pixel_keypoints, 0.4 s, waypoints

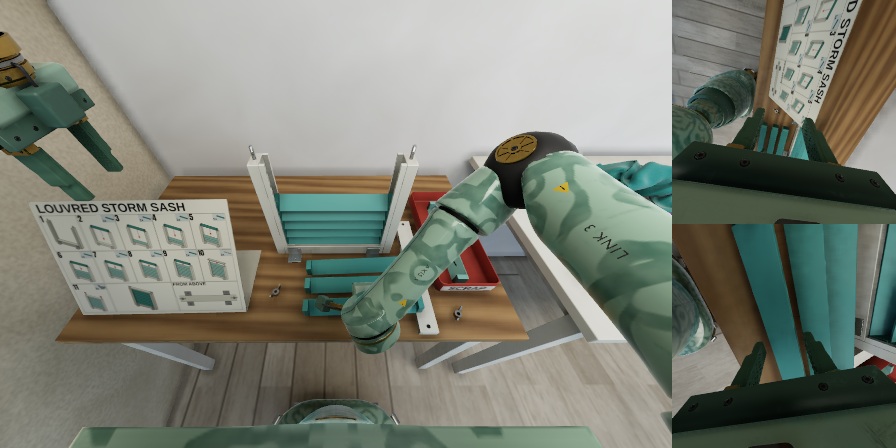R 64 201 548, 5 25 97, -2 -97 26, 53. L -336 -66 313, 0 64 77, 0 -77 64, 53. Base. Head 0 50. Camera 1320, 0 -64 -77

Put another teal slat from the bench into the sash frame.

R529629549526643539524597538 L160284499277406500241455501 B500501500 E501500
